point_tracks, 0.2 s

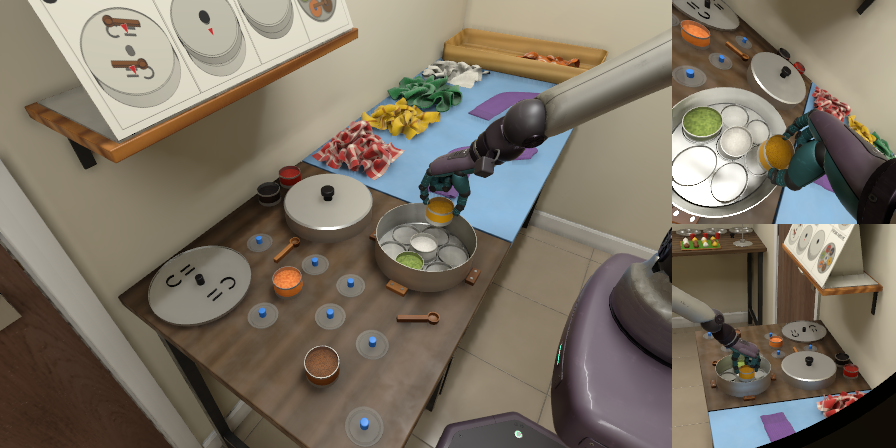R 218 -41 823, 3 75 66, -82 -36 45, 33, tips 15 14 124, 15 78 125, 6 45 63, -10 43 56, -22 41 51. Base. Camera 1465, -3 -74 -67
0: (449.1, 153.3, 0.744)
1: (452.1, 207.8, 0.811)
2: (428.3, 199.1, 0.835)
3: (0.015, 0.014, 0.124)
4: (0.015, 0.078, 0.125)
5: (0.006, 0.045, 0.063)
6: (-0.010, 0.043, 0.056)
7: (-0.022, 0.041, 0.051)
base: (0.000, 0.000, 0.000)

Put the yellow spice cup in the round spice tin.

0: (446.4, 168.6, 0.767)
1: (445.8, 219.2, 0.838)
2: (429.2, 212.8, 0.855)
3: (0.017, 0.031, 0.122)
4: (0.017, 0.062, 0.123)
5: (0.006, 0.044, 0.063)
7: (-0.021, 0.041, 0.051)
